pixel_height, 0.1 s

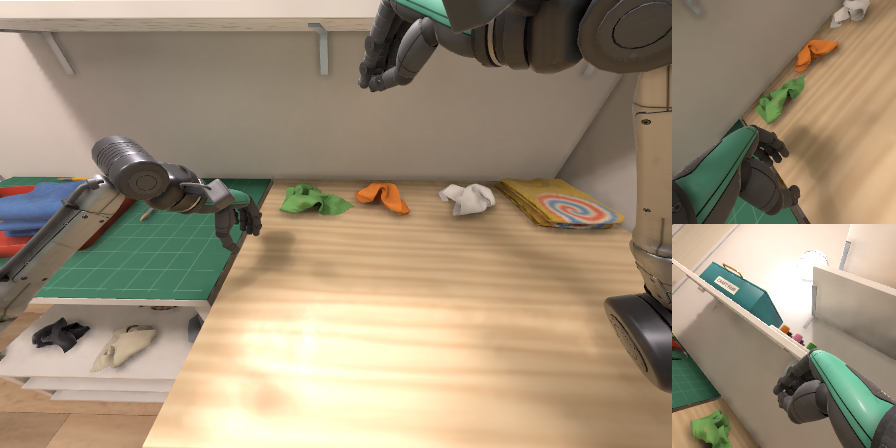R 46 33 329, -35 69 63, -34 -72 60, 0, tips 12 45 121, 22 51 126, 3 51 126, -12 52 122, -28 54 109. L -185 304 337, 1 100 0, -35 0 -94, 42, tips 15 -18 124, 21 -75 125, 4 -75 125, -12 -76 121, -28 -78 110. Base. Head 0 20. Camera 369, 0 62 78, 100 0 0

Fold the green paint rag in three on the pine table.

R365112295490501495509t499488501i501507501m500506500r500505500l500504500 L244238065500500500499t500500500i500500500m500501500r500500500l500500500 B500500500 E500501
